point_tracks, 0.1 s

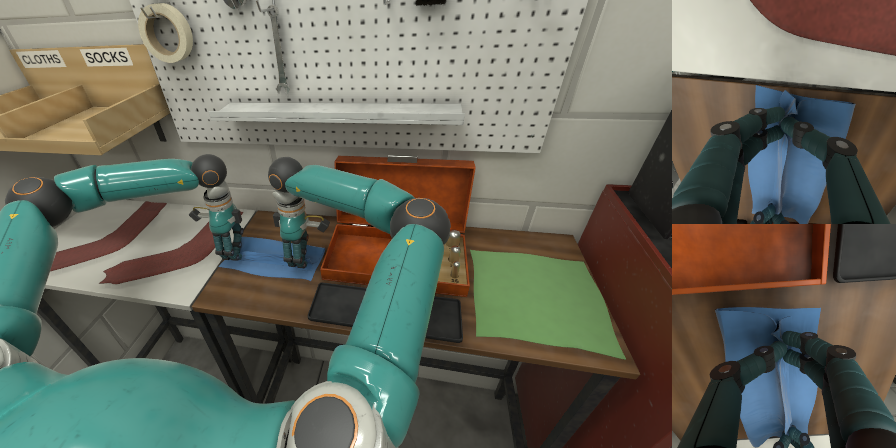R -87 88 839, 6 80 59, -23 59 -77, 0, tips 0 -6 143, 12 6 145, -12 6 145. L -257 74 879, 6 80 60, 19 -60 78, 0, tips 0 5 143, 12 -7 145, -12 -7 145. Base. Camera 596, -7 -79 -61
0: (292.7, 219.1, 0.768)
1: (300.6, 256.2, 0.847)
2: (298.1, 261.7, 0.831)
3: (0.000, -0.006, 0.143)
4: (0.012, 0.006, 0.145)
5: (-0.012, 0.006, 0.145)
10: (222.1, 213.5, 0.808)
11: (235.9, 249.3, 0.887)
12: (232.7, 254.4, 0.871)
13: (0.000, 0.005, 0.143)
14: (0.012, -0.007, 0.145)
15: (-0.012, -0.007, 0.145)
base: (0.000, 0.000, 0.000)

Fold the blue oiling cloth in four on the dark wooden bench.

0: (293.2, 219.9, 0.771)
1: (301.0, 256.8, 0.850)
2: (298.5, 262.3, 0.834)
3: (0.000, 0.005, 0.138)
4: (0.012, -0.002, 0.142)
5: (-0.012, -0.003, 0.142)
10: (222.4, 214.0, 0.809)
11: (236.2, 249.6, 0.889)
12: (232.9, 254.8, 0.873)
13: (0.000, -0.004, 0.139)
14: (0.012, 0.002, 0.141)
15: (-0.012, 0.003, 0.141)
